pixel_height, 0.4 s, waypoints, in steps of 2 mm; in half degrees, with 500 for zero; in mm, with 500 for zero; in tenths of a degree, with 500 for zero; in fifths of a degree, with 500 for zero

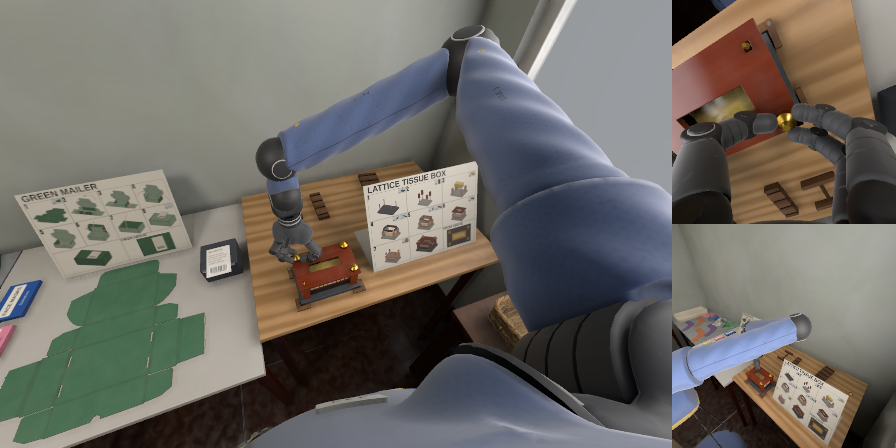R -121 661 445, 0 100 0, -98 0 19, 13, tips 0 -19 158, 15 18 160, -15 16 160. Base. Head -19 48. Camera 1587, 0 75 67, 100 0 0

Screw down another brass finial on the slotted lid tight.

R297258463500580500487t500505498i500494497m500495498 B500500500
